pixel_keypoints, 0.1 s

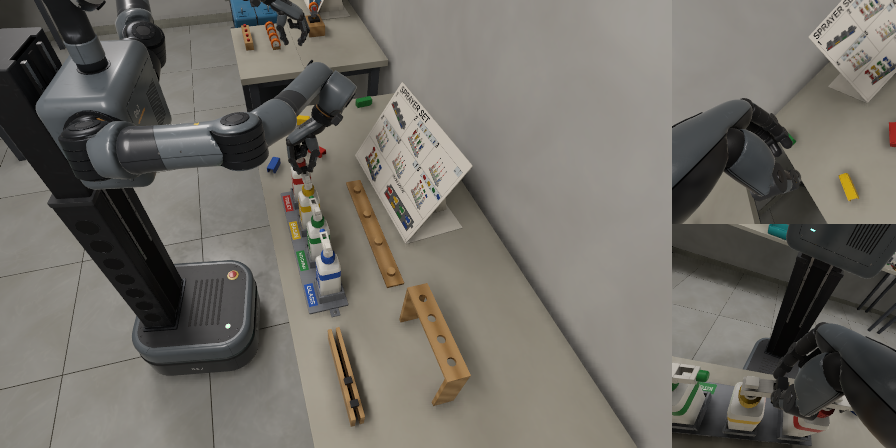R -87 -152 1102, 5 85 53, -100 2 6, 4, tips 15 31 123, 25 59 125, 6 45 63, -14 43 56. L -142 -607 1349, -1 64 77, -100 6 -6, 28, tips 17 -24 123, 26 -69 124, 6 -69 124, -13 -40 67. Base. Camera 1720, 0 -65 -76

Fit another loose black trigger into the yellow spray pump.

R463350500474415500462415500t500499500i500501500m500500500r500500500 L454168500448226500465225500t500500500i500500501r500500500 B500500500
